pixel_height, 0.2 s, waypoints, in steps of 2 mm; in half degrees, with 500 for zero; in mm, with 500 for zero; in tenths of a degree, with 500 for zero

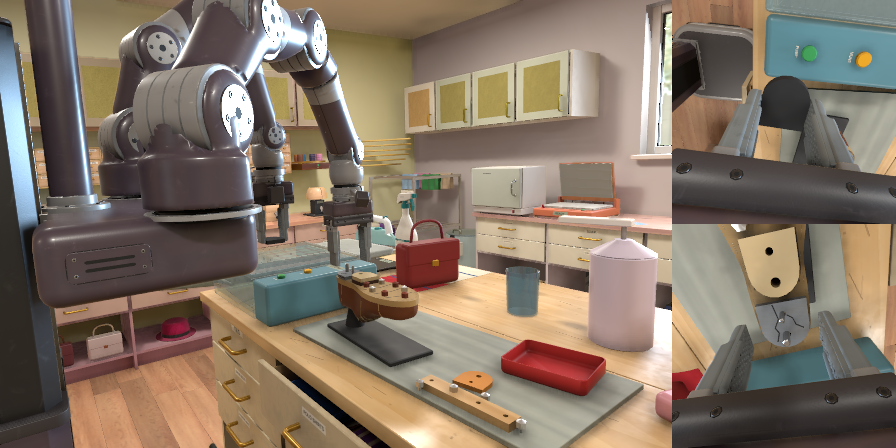R 21 208 964, 1 100 0, -88 0 -47, 63. L -151 166 1029, -1 100 0, 88 1 47, 42. Base. Camera 1178, -1 14 99, 100 5 0

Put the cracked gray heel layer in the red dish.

R349258483500500500500 L272235506500500500490 B500500500
